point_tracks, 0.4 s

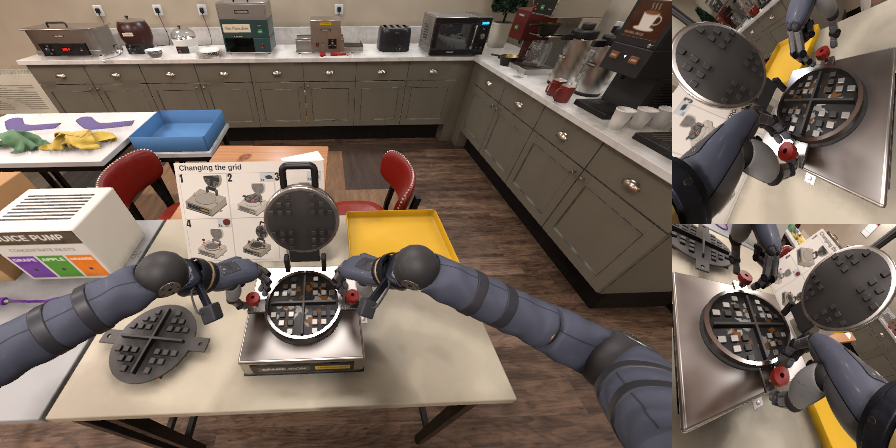R 37 161 619, -4 70 71, -73 -51 46, 44, tips 14 16 125, 24 75 125, 6 74 125, -10 40 66, -21 39 59. L -188 167 612, 3 70 71, -68 54 -50, 34, tips 15 -24 124, 23 -72 125, 7 -74 124, -10 -40 65, -22 -39 59. Base. Camera 1465, 0 -72 -69
0: (355.9, 262.0, 0.533)
1: (361.8, 302.3, 0.604)
2: (340.8, 284.9, 0.633)
3: (0.014, 0.016, 0.125)
4: (0.024, 0.075, 0.125)
5: (0.006, 0.074, 0.125)
6: (-0.010, 0.040, 0.066)
7: (-0.021, 0.039, 0.059)
10: (237.1, 265.4, 0.527)
11: (242.1, 304.7, 0.599)
12: (261.9, 288.7, 0.626)
13: (0.015, -0.024, 0.124)
14: (0.023, -0.072, 0.125)
15: (0.007, -0.074, 0.124)
16: (-0.010, -0.040, 0.065)
17: (-0.022, -0.039, 0.059)
base: (0.000, 0.000, 0.000)

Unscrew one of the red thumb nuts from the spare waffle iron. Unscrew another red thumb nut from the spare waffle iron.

0: (356.3, 263.5, 0.532)
1: (360.6, 302.3, 0.605)
2: (342.6, 287.4, 0.630)
3: (0.014, 0.017, 0.125)
4: (0.024, 0.066, 0.125)
5: (0.006, 0.065, 0.125)
10: (235.0, 267.0, 0.526)
11: (245.3, 302.1, 0.605)
12: (255.4, 293.9, 0.618)
13: (0.017, -0.046, 0.119)
14: (0.022, -0.059, 0.123)
15: (0.006, -0.062, 0.122)
16: (-0.010, -0.040, 0.061)
17: (-0.020, -0.040, 0.055)
